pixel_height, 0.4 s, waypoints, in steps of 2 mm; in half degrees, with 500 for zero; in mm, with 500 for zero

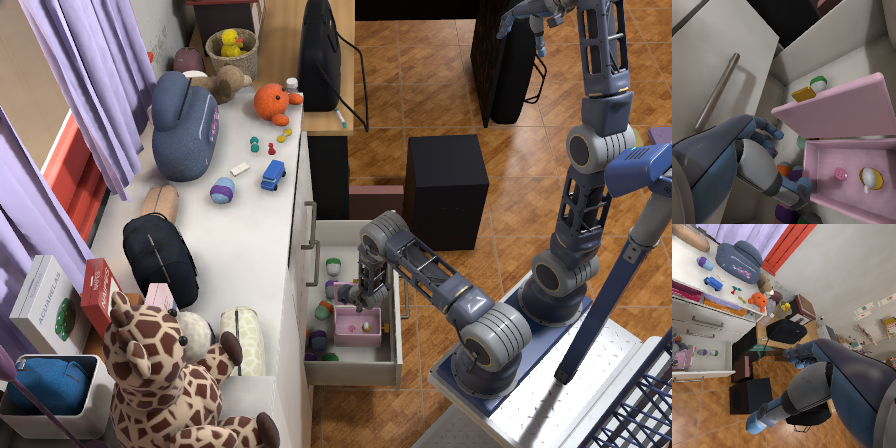R 362 749 1096, 0 100 0, -69 0 73, 81, tips 13 -10 103, 18 89 104, 3 90 105, -11 90 102. L -12 1695 1058, -1 100 0, 68 0 -73, 42, tips 13 -2 99, 12 -77 101, 5 -36 62, -8 -34 55. Camera 1885, -3 77 64, 100 3 0

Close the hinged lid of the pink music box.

R520042568500500500500 L349296108500500500506t500505504i500497504m500500500r500500500
